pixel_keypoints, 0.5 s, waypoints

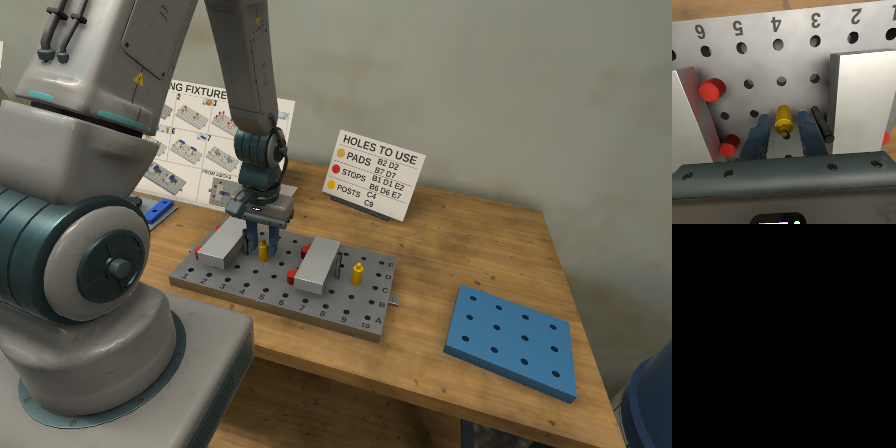R -148 45 758, -9 80 59, -96 -22 16, 32. Base. Camera 552, 9 -81 -58

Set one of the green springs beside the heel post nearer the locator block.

R399395460 B500500500
